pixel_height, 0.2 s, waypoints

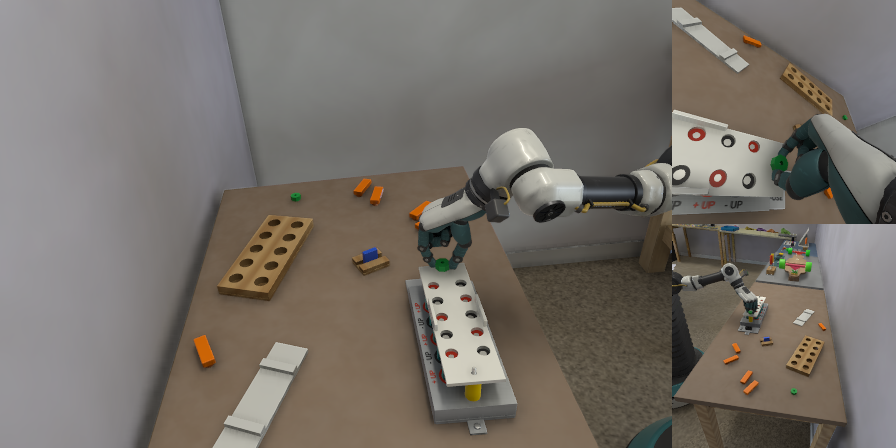R 123 570 726, -1 100 2, -94 -1 33, 7, tips 13 31 124, 16 62 125, 7 44 64, -9 41 57, -21 41 52. Base. Camera 667, -6 55 83, 99 10 0

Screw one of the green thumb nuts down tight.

R441260098500501500493t506536483i506465482m500501498r500500500l501500501 B499500500
